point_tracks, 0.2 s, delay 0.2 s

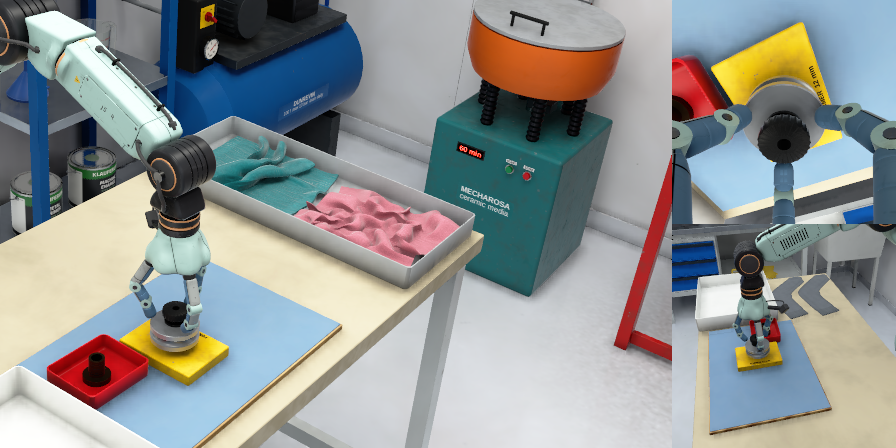R -244 132 1652, -11 85 51, 99 7 10, 57, tips 0 -37 147, 31 18 146, -32 18 147. Camera 1078, 11 -85 -51
0: (177.4, 243.6, 1.590)
1: (149.5, 308.4, 1.648)
2: (200.3, 311.3, 1.656)
3: (0.000, -0.037, 0.147)
4: (0.031, 0.018, 0.146)
5: (-0.032, 0.018, 0.147)

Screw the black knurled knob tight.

0: (177.7, 243.6, 1.591)
1: (159.1, 319.5, 1.627)
2: (190.4, 300.7, 1.677)
3: (0.000, -0.032, 0.147)
4: (0.027, 0.016, 0.146)
5: (-0.028, 0.016, 0.147)
